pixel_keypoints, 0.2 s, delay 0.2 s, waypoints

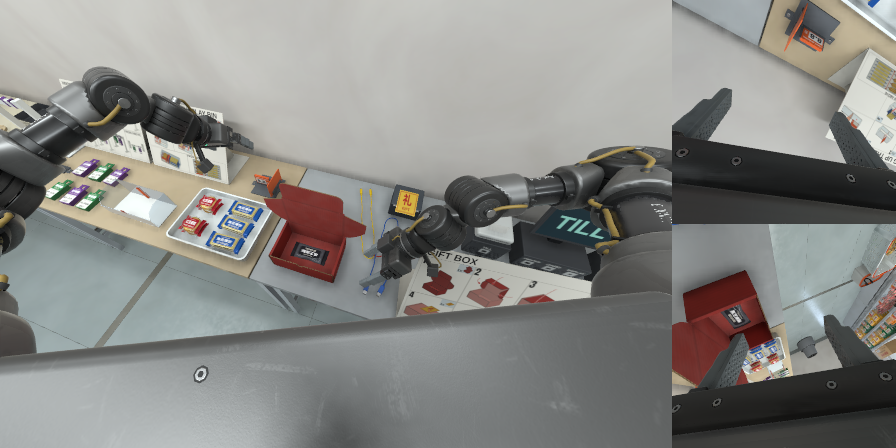R 80 111 578, -62 49 61, -20 65 -73, 85. L -310 -231 661, 16 -9 98, -99 -2 15, 110. Base. Camera 798, 0 -52 -86

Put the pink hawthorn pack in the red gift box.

R611566474566568473568621465 L364365501375383501415382500
